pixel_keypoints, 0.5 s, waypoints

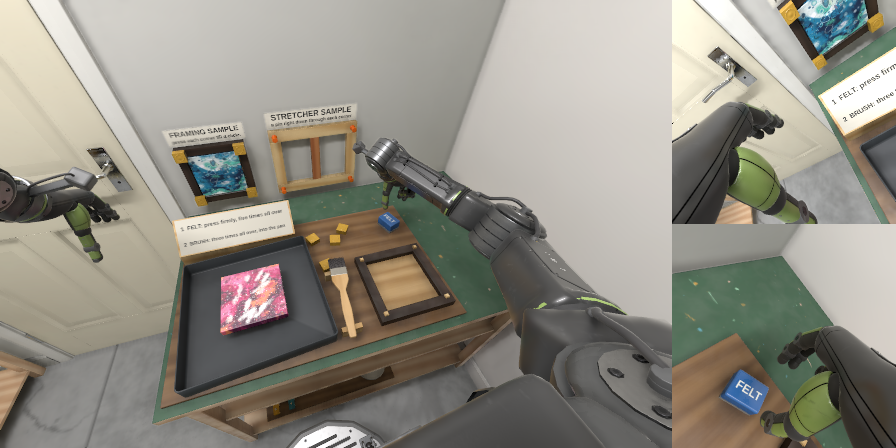R 178 -71 777, -1 71 70, 78 -43 46, 58, tips 15 12 124, 23 84 125, 6 87 125, -10 40 65, -21 39 59. L -469 21 512, 0 71 70, 35 66 -66, 96, tips 15 12 123, 21 -106 124, 4 -106 125, -13 -107 122, -28 -104 102. Base. Camera 1428, 0 -71 -71

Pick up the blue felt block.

R561431557545486552564470551t500494500i500503500m500501500r500501501l501500501 L173486519215584517236521515 B500500500
